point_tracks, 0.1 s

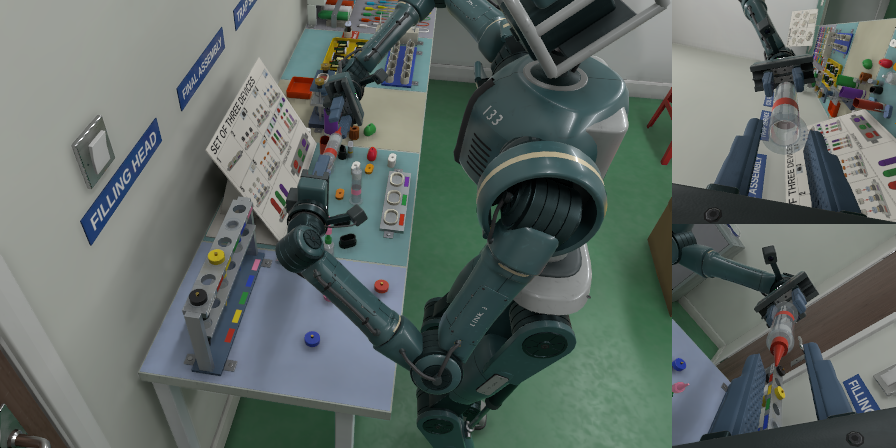R 4 -201 1181, -16 68 -72, -35 -72 -60, 32. L -24 -99 1073, 16 -67 73, -3 73 68, 34. Base. Camera 991, 0 -73 -69
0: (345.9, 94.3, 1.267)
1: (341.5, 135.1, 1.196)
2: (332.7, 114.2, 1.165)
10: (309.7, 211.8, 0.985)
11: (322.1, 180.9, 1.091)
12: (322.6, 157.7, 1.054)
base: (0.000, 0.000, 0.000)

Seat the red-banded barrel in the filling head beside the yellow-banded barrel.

0: (347.8, 80.4, 1.281)
1: (342.4, 122.6, 1.218)
2: (336.5, 102.0, 1.183)
10: (309.7, 211.4, 0.985)
11: (322.2, 179.3, 1.088)
12: (322.4, 159.3, 1.057)
